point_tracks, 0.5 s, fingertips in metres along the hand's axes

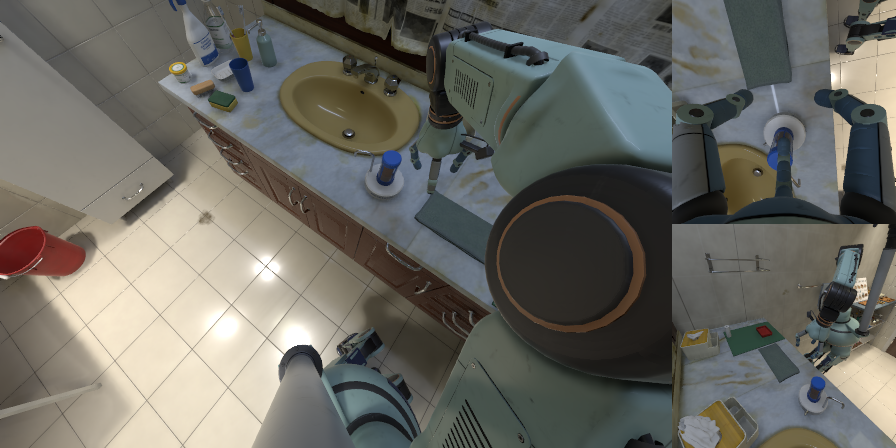R 239 -123 546, 23 49 84, -96 27 11, 78, tips 0 -47 147, 41 23 147, -41 23 147. Camera 671, 0 -38 -92
0: (441.3, 131.3, 0.445)
1: (453.6, 166.6, 0.540)
2: (413.2, 178.3, 0.551)
3 thumb: (0.000, -0.047, 0.147)
4 index: (0.041, 0.023, 0.147)
5 middle: (-0.041, 0.023, 0.147)

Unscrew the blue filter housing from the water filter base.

0: (413.8, 113.3, 0.498)
1: (419.0, 151.4, 0.605)
2: (382.4, 150.9, 0.609)
